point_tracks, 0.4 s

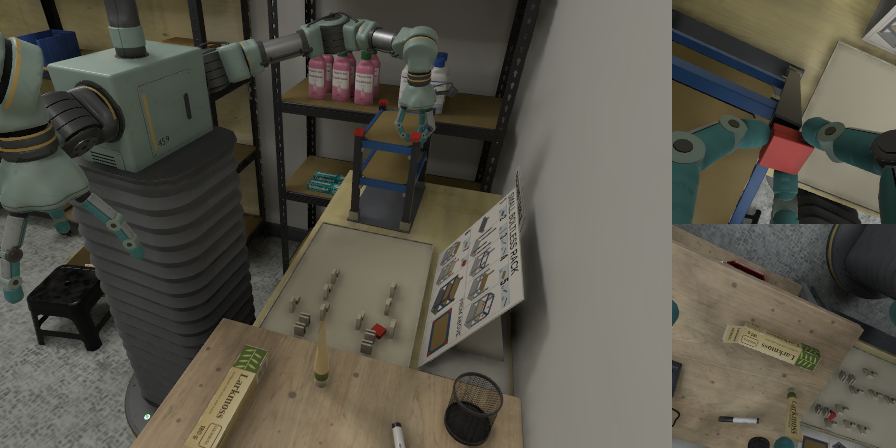R -354 40 567, -3 82 57, 39 -51 77, 142, tips 0 -82 147, 71 41 147, -71 41 147. L 226 -247 1175, 9 77 63, 57 48 -67, 29, tips 0 22 146, 17 -10 145, -22 -12 146. Base. Camera 781, 3 -82 -57
0: (39.1, 173.1, 0.499)
1: (13.4, 290.9, 0.505)
2: (119.0, 221.7, 0.629)
3: (0.000, -0.082, 0.147)
4: (0.071, 0.041, 0.147)
5: (-0.071, 0.041, 0.147)
10: (417.6, 92.6, 1.100)
11: (422.2, 137.2, 1.159)
12: (410.1, 131.3, 1.192)
13: (0.000, 0.022, 0.146)
14: (0.017, -0.010, 0.145)
15: (-0.022, -0.012, 0.146)
base: (0.000, 0.000, 0.000)

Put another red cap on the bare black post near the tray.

0: (39.3, 173.2, 0.499)
1: (13.4, 290.9, 0.505)
2: (119.1, 221.8, 0.629)
10: (418.1, 94.9, 1.106)
11: (421.4, 137.9, 1.171)
12: (413.2, 133.9, 1.194)
13: (0.000, 0.018, 0.144)
14: (0.016, -0.011, 0.145)
15: (-0.015, -0.005, 0.142)
